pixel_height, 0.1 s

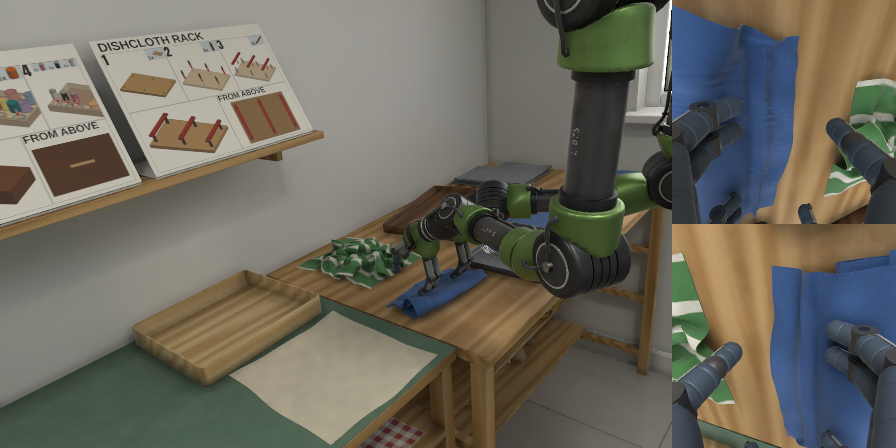R 201 587 1213, -24 94 26, 65 35 -67, 68, tips 0 -43 146, 12 42 147, -12 42 147. L 110 578 1128, -24 94 25, -65 -35 67, 68, tips 0 44 146, 12 -42 147, -12 -42 147. Base. Camera 635, -4 35 94, 99 12 0

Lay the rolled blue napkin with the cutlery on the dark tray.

R446259055494500494506t500497500i500503500m500503500 L413276063494500494506t500503500i500497500m500497500 B500500500
